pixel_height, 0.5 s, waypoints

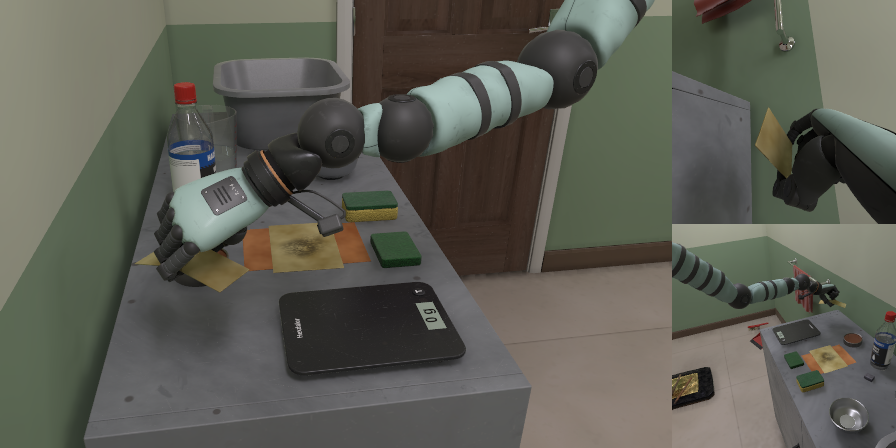R -179 360 601, -55 76 34, -63 -11 -77, 2, tips 15 34 108, 22 57 109, 5 44 71, -11 40 63, -27 38 57. Base. Camera 480, 0 45 89, 100 -1 0

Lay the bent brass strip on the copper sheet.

R180263124500500500499t501500499i500500499m500500501r500501499l500500501 B500500500
